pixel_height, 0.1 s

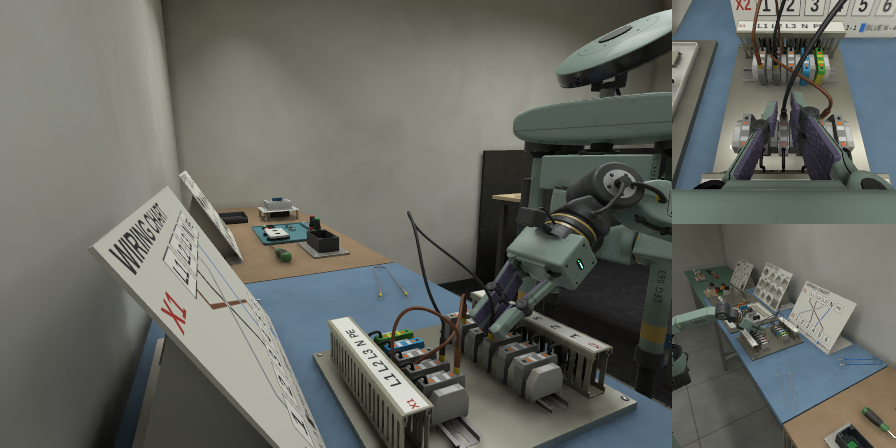R 208 219 422, -71 65 -27, -36 0 93, 16. Base. Camera 307, 0 19 98, 100 2 0

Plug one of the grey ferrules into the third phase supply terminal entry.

R495318089500500500505
